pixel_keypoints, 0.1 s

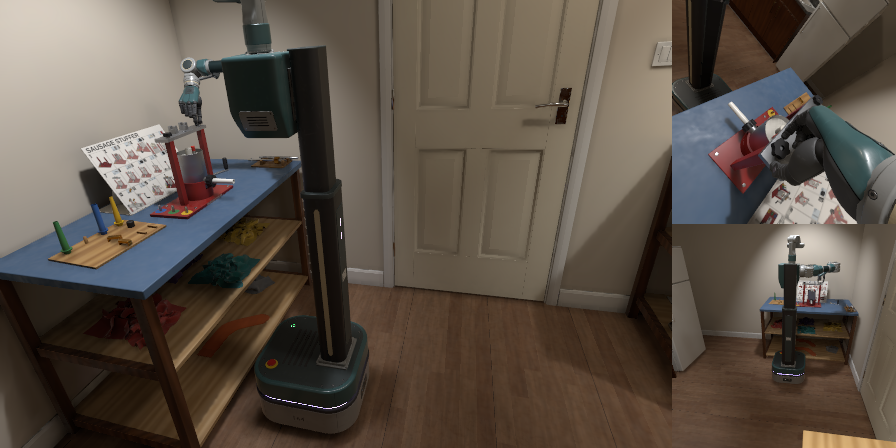R -569 -423 1655, 6 90 42, 4 42 -91, 24, tips 15 20 124, 15 74 125, 7 43 74, -10 40 66, -21 39 60. Base. Camera 1349, -7 -90 -43

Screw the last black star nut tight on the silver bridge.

R356300500362345496363347504t501505500i500497500m499500499r500500500l500500500 B500500500
